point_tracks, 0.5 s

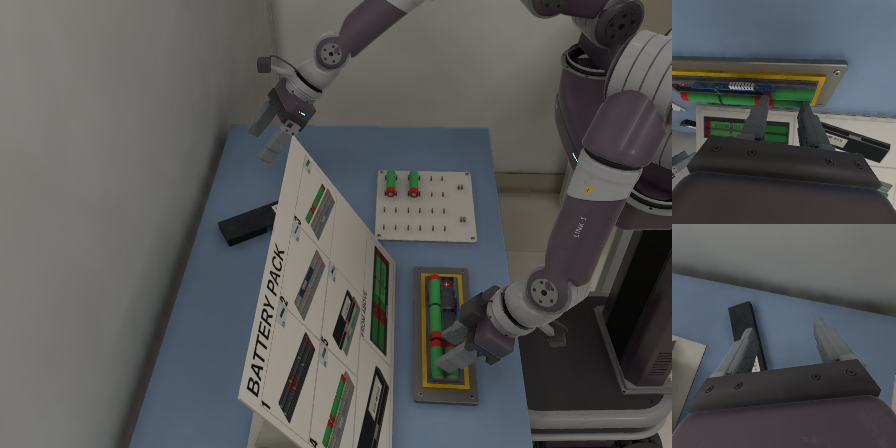R -144 -157 1283, -62 69 36, -33 -65 68, 78. L 173 190 1011, -50 51 71, -28 68 -68, 42. Camera 896, -4 -71 -70
0: (297.5, 93.5, 1.240)
1: (266.7, 156.0, 1.250)
2: (253.8, 127.1, 1.317)
10: (502.6, 316.4, 0.926)
11: (445.9, 365.3, 0.990)
12: (452.7, 332.5, 1.032)

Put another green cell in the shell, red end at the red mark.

0: (297.6, 93.3, 1.238)
1: (266.7, 155.9, 1.249)
2: (253.8, 126.9, 1.315)
10: (500.2, 261.1, 0.936)
11: (449.5, 329.2, 0.983)
12: (435.6, 273.3, 1.039)
